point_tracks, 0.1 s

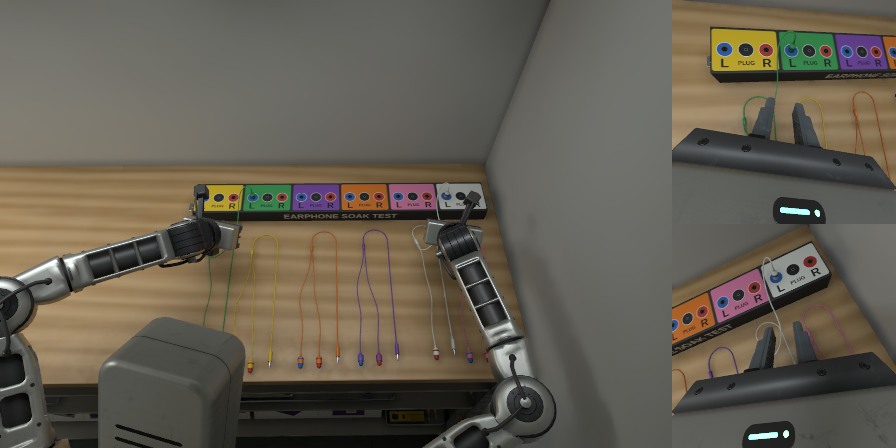R 252 8 1072, 13 -16 98, 98 16 -11, 26. L -238 8 1067, 16 -10 98, 97 21 -14, 26. Base. Camera 977, 1 -57 -82
0: (452.9, 236.2, 0.954)
1: (436.9, 224.7, 1.074)
2: (457.3, 228.1, 1.069)
10: (205.5, 232.9, 0.950)
11: (238.2, 228.6, 1.064)
12: (219.1, 224.3, 1.071)
base: (0.000, 0.000, 0.000)

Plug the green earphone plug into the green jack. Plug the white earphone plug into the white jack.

0: (458.6, 243.7, 0.931)
1: (438.1, 243.4, 1.052)
2: (459.0, 246.2, 1.048)
10: (205.8, 243.2, 0.926)
11: (235.5, 248.6, 1.042)
12: (215.6, 244.9, 1.047)
